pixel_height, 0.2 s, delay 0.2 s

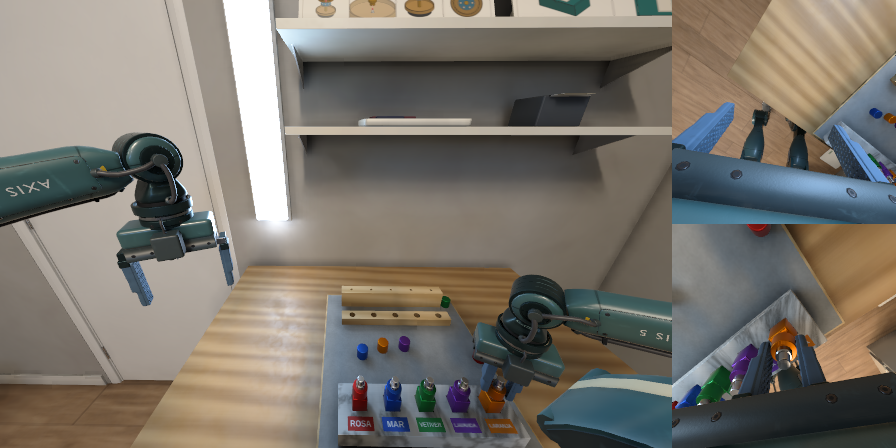R 303 448 263, 1 100 0, 90 0 -43, 27. L -246 246 304, 0 100 0, 91 0 41, 110. Base. Camera 551, 0 40 92, 100 0 0

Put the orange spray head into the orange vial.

R496386101500607500494 L189285305 B500500500
